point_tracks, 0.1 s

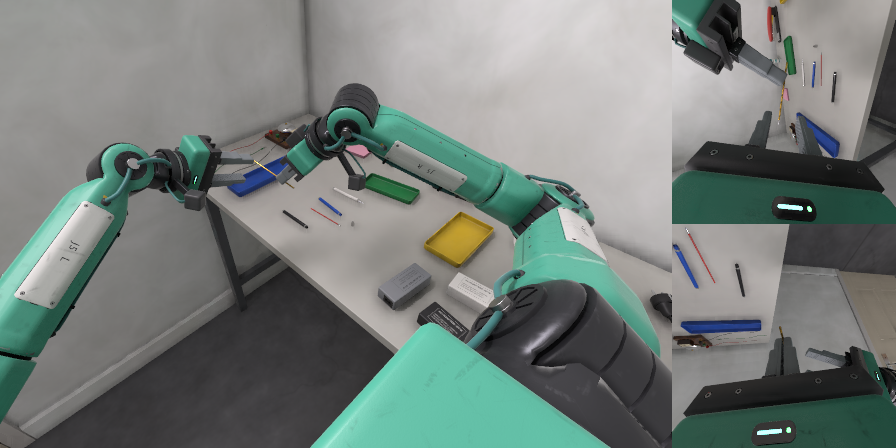R -101 -94 667, -61 35 71, -45 58 -68, 1. L -181 -106 649, 63 -15 77, -47 71 52, 36. Camera 572, 0 -75 -66
0: (318.8, 143.6, 0.582)
1: (286.5, 172.6, 0.674)
2: (280.5, 177.8, 0.659)
10: (179.6, 169.7, 0.557)
11: (236.1, 179.2, 0.664)
12: (245.7, 156.1, 0.634)

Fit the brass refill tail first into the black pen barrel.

0: (311.4, 142.2, 0.584)
1: (277.8, 169.9, 0.673)
2: (272.2, 174.8, 0.660)
10: (181.4, 170.3, 0.559)
11: (237.4, 179.3, 0.666)
12: (247.0, 156.3, 0.636)
